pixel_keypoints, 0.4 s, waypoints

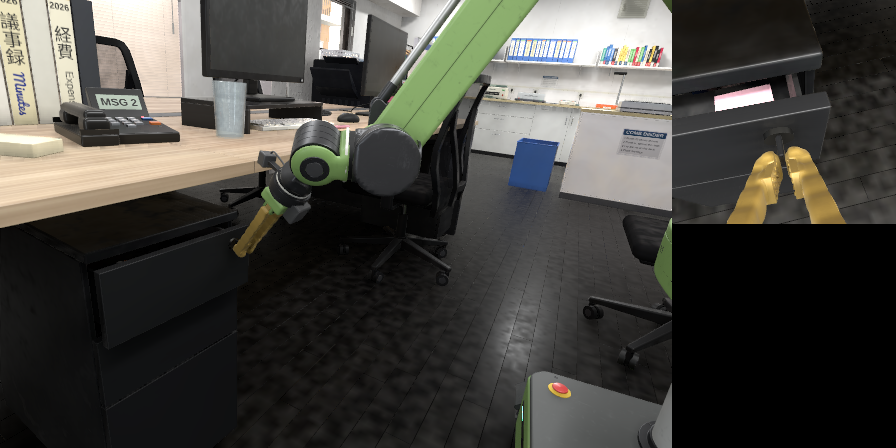R -170 42 763, -55 58 59, 55 -28 79, 4. Camera 868, 8 -94 -33

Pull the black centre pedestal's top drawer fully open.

R506496392468569402474562398
